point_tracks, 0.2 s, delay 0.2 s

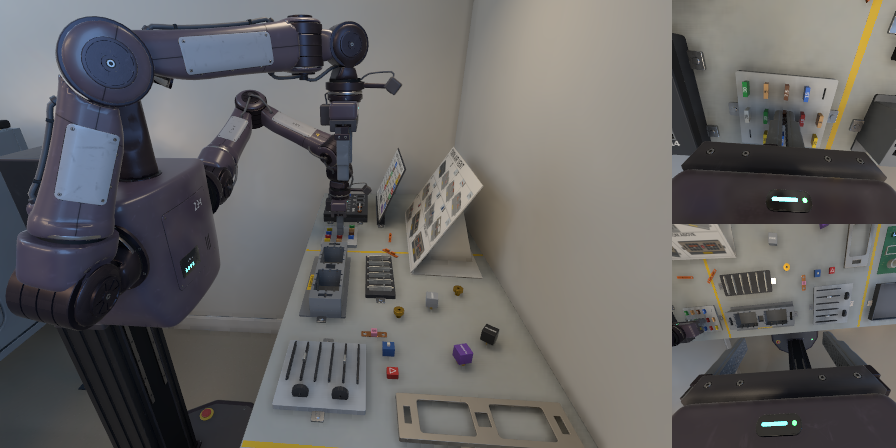R 18 -117 666, 2 90 43, -9 43 -90, 110. L 14 22 1135, 2 90 43, -9 43 -90, 4. Base. Camera 536, -2 -90 -43
0: (344.0, 99.2, 0.615)
1: (346.2, 155.6, 0.725)
2: (341.9, 173.4, 0.608)
10: (338.8, 196.2, 1.083)
11: (339.0, 231.3, 1.124)
12: (339.5, 228.0, 1.146)
base: (0.000, 0.000, 0.000)

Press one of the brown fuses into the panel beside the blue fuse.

0: (344.1, 99.2, 0.615)
1: (346.3, 155.6, 0.725)
2: (342.0, 173.4, 0.608)
10: (338.9, 188.5, 1.077)
11: (339.1, 223.8, 1.119)
12: (339.6, 221.1, 1.138)
